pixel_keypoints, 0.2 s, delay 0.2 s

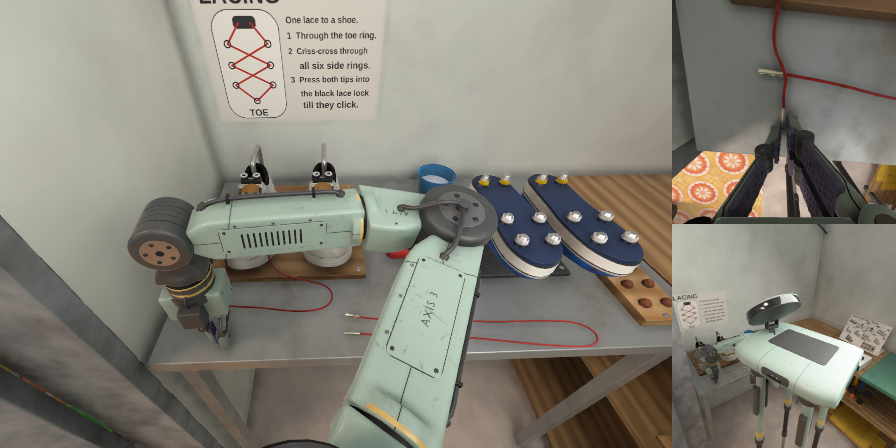R -208 196 531, 0 75 66, 99 -8 9, 7. Base. Head -17 41. Camera 517, 0 -75 -66

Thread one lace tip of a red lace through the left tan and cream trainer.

R362599495367662495399658497 B500500500
